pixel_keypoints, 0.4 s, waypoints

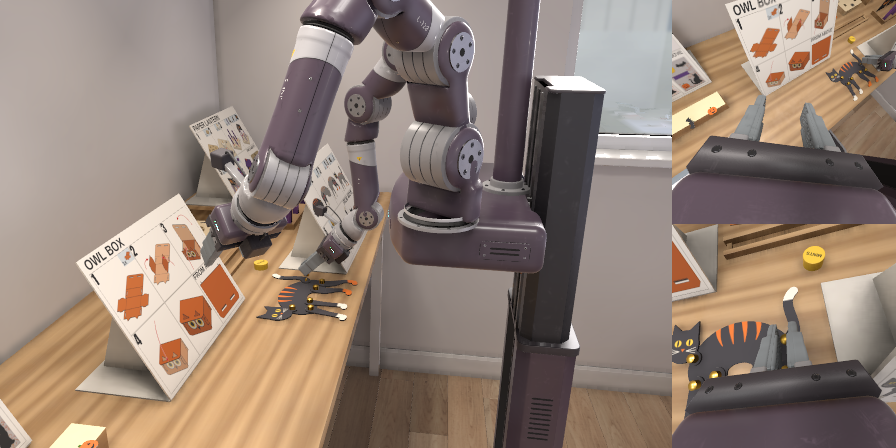R -77 113 1584, -71 60 36, 19 -32 93, 14. L -165 39 921, -43 43 79, 81 -20 55, 50. Base. Camera 1478, 0 -94 -33

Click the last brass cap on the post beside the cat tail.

R502524499468567503470563495 L416485500 B500500500
